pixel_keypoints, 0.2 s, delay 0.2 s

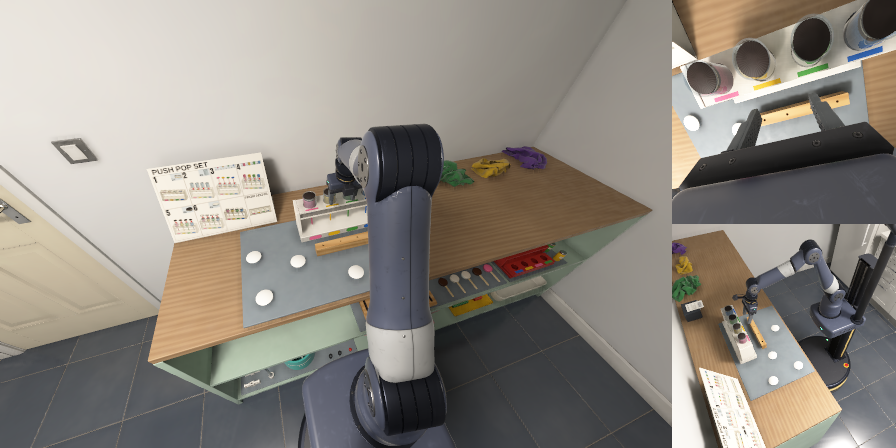R 21 -89 823, -8 49 87, 96 -21 21, 70. Base. Head -17 46. Camera 744, 0 -70 -72

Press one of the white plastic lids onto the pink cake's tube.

R488459458473494463499486464 B500500500
